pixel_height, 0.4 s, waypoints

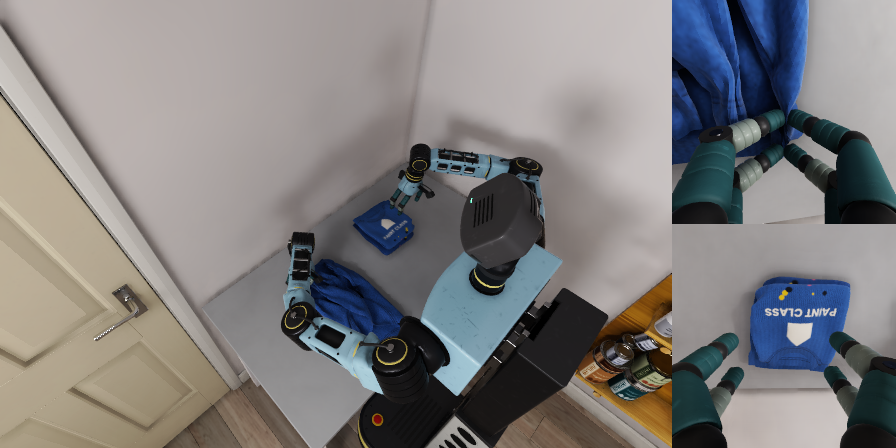R 235 966 920, -8 99 8, -72 -1 -69, 80, tips 18 -48 131, 19 48 131, -19 47 131, -19 -48 131. L -140 1112 660, -11 99 -11, -69 -16 -71, 0, tips 18 10 128, 19 -6 127, -19 -8 128, -19 7 128. Base. Camera 1146, -1 76 65, 100 2 0

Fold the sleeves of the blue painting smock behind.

R404201180500500500501t500500500i500500500m500500500r500500500 L303283032493502508500t500484492i500522486m500523486r500477485 B500500500
